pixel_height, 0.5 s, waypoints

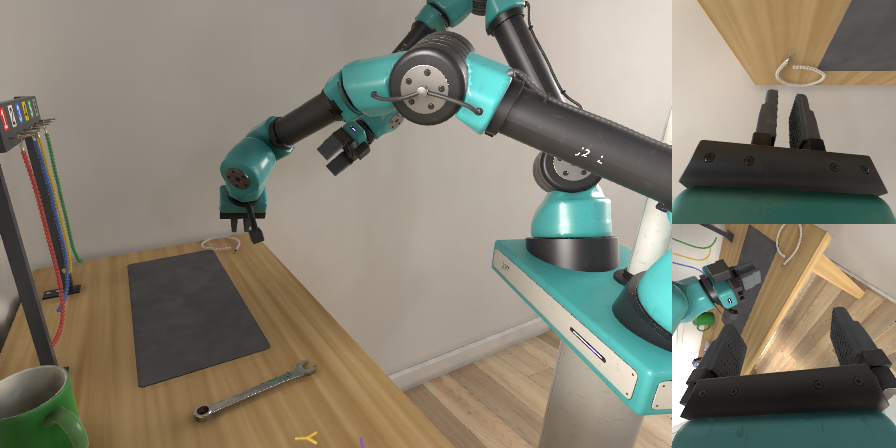R -16 194 1008, -76 60 -25, 18 56 81, 94. L -220 309 872, -26 80 54, -95 -10 -31, 16. Camera 397, 0 34 94, 100 1 0

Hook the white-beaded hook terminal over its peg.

R329159203 L241227065512493491500
